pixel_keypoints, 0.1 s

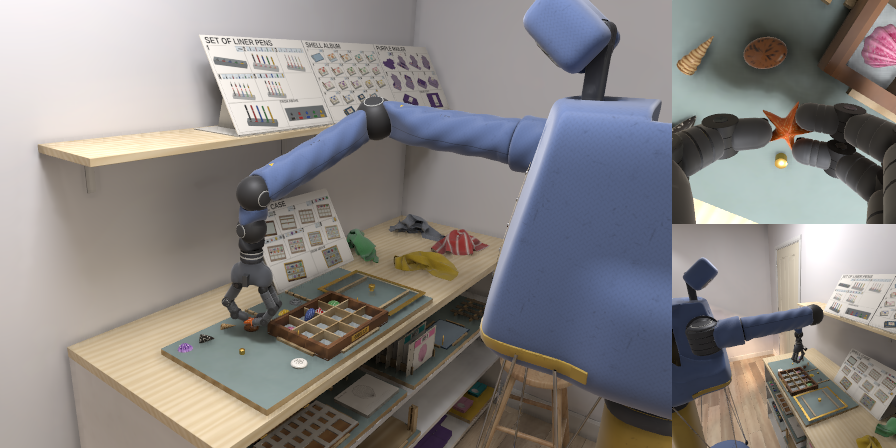R -227 262 1456, -5 95 31, 98 11 -19, 16, tips 0 -21 158, 15 18 160, -15 18 160. Base. Camera 772, 3 -95 -30

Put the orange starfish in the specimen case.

R436579511432640507440640513t500505498i500497499m500496498 B500500500
